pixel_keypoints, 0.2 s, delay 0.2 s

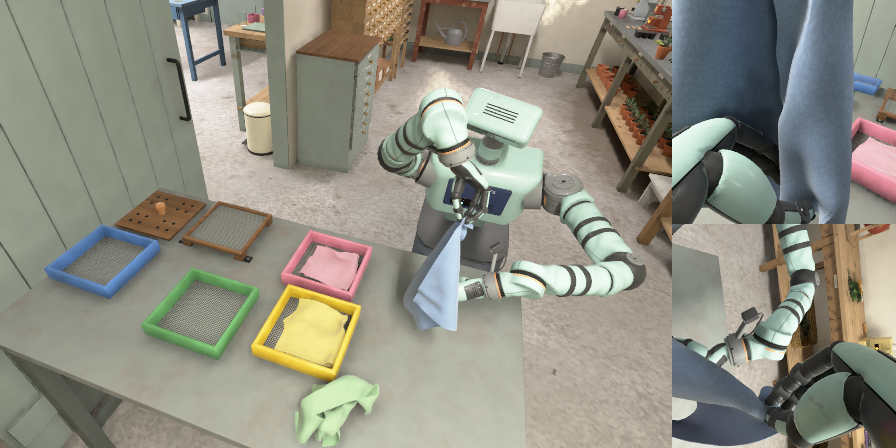R 247 -13 763, -19 96 23, 97 14 20, 0, tips 12 36 102, 18 46 105, 4 46 103. L 247 153 956, -49 5 87, 81 -35 48, 26, tips 13 -20 104, 18 -59 106, 4 -58 106. Base. Camera 858, 4 -77 -63

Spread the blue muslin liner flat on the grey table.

R641398500t502507497i499493497m500500500 L638599500605587498594597502t500500500i500500500m500500500 B500500500
